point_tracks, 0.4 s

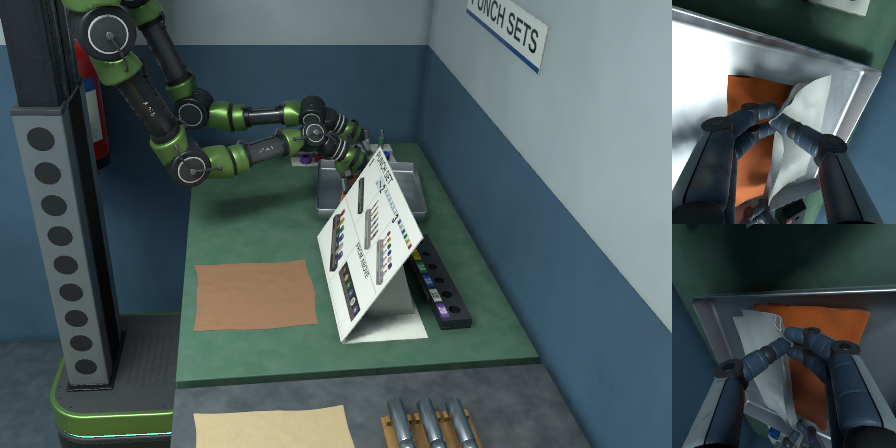R 82 -80 1905, 37 79 49, -93 33 18, 0, tips 0 -2 141, 12 9 144, -12 9 146. L 79 -176 2062, 37 77 53, 92 -37 -10, 0, tips 0 -3 141, 12 -15 145, -12 -15 145. Base. Camera 1798, 4 -85 -52
0: (348.8, 158.9, 1.846)
1: (367.7, 193.5, 1.903)
2: (361.0, 195.8, 1.907)
3: (0.000, -0.002, 0.141)
4: (0.012, 0.009, 0.144)
5: (-0.012, 0.009, 0.146)
10: (347.1, 132.1, 1.999)
11: (364.2, 164.0, 2.061)
12: (358.1, 166.5, 2.063)
13: (0.000, -0.003, 0.141)
14: (0.012, -0.015, 0.145)
15: (-0.012, -0.015, 0.145)
base: (0.000, 0.000, 0.000)

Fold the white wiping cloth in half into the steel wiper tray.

0: (340.2, 164.0, 1.855)
1: (359.6, 198.1, 1.911)
2: (353.0, 200.5, 1.915)
3: (0.000, 0.012, 0.133)
4: (0.012, 0.000, 0.140)
5: (-0.012, -0.006, 0.139)
10: (338.9, 137.1, 2.008)
11: (356.7, 168.6, 2.069)
12: (350.7, 171.1, 2.071)
13: (0.000, -0.016, 0.133)
14: (0.012, -0.001, 0.140)
15: (-0.012, -0.002, 0.140)
